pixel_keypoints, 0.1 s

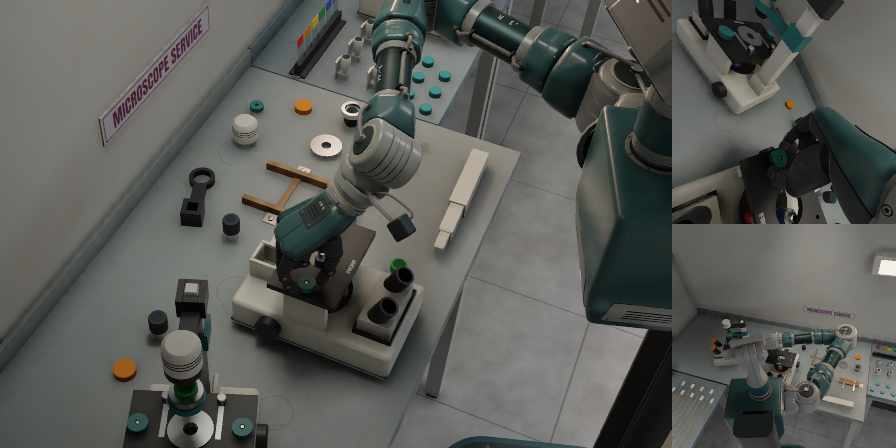R -41 77 1335, -6 67 74, -93 23 -29, 15, tips 17 25 124, 16 66 125, 7 45 69, -10 42 62, -22 41 56. Base. Camera 1186, 5 -68 -73

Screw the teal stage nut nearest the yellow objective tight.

R473494500479578500458586501t486504500i513497500m500500499r500500500l500500500 B500500500
